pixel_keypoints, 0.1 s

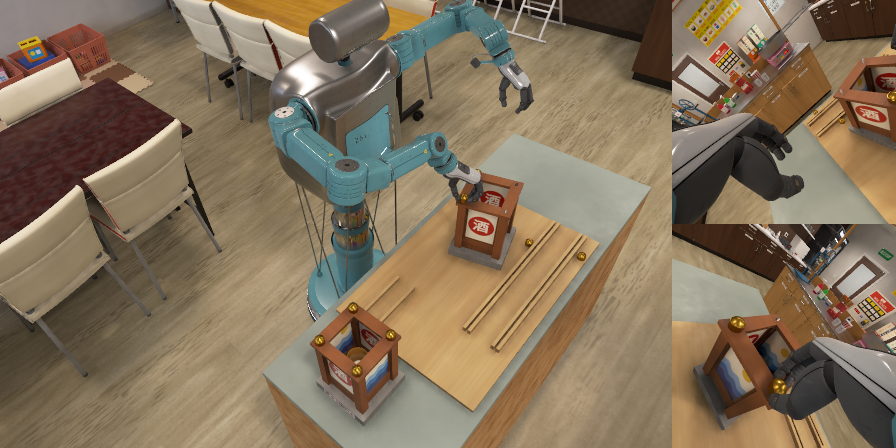R 369 -78 1467, 9 68 73, 99 5 -16, 17, tips 14 32 123, 24 65 125, 6 63 124. L 548 -367 1579, 9 69 72, -72 -45 52, 35, tips 15 -22 124, 24 -72 125, 6 -71 125. Base. Camera 2101, -10 -68 -73

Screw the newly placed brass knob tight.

R630410501622456502629460499t502513496i499493498m500495498 L680271500667318498681326502t500501500i500500500m500500500 B500500500
